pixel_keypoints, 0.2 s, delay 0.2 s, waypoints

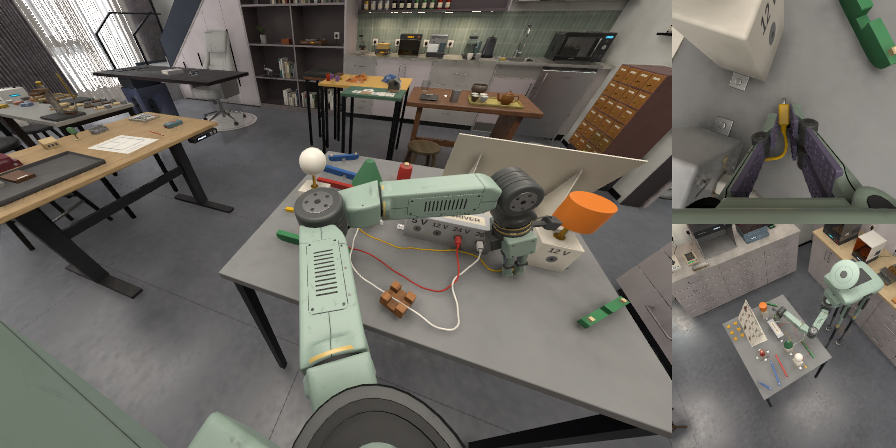R 438 105 563, 44 68 59, -4 67 -74, 13. Base. Camera 482, 0 -74 -67

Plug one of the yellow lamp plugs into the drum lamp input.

R674513493670555485675565503 B500500500
